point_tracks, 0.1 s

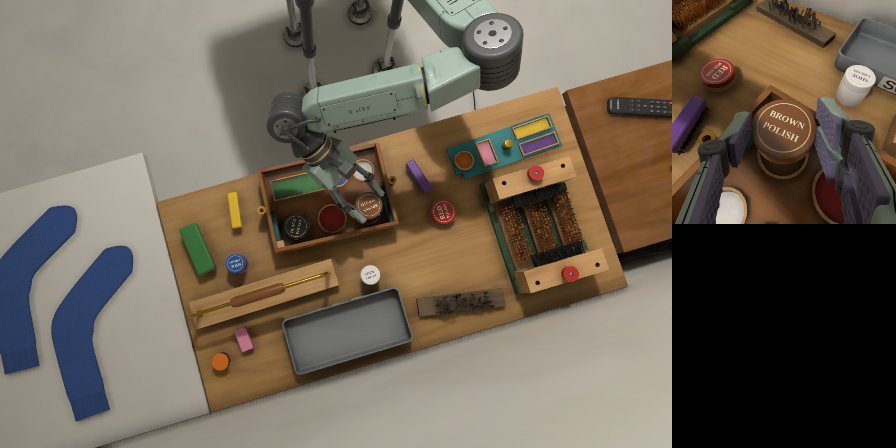R 60 -46 1028, 60 58 56, -65 75 -8, 53. Base. Camera 1923, 0 -11 -99
0: (329.1, 162.3, 0.961)
1: (376.2, 186.9, 1.031)
2: (352.9, 213.7, 1.025)
base: (0.000, 0.000, 0.000)

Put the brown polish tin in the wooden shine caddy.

0: (329.7, 163.8, 0.974)
1: (375.0, 189.3, 1.043)
2: (354.2, 213.2, 1.038)
